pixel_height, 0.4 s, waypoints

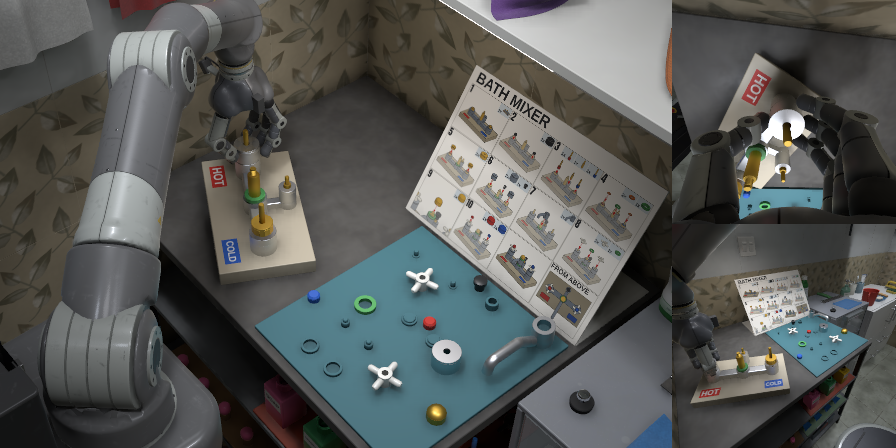R -166 1243 1457, 2 100 4, 75 -4 66, 42, tips 0 -31 175, 30 24 177, 0 35 179, -30 24 176. Base. Camera 1343, 0 71 71, 100 0 0

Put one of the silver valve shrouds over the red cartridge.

R244144100500500500508t500495500i500505500m500504500r500505500 B500500500
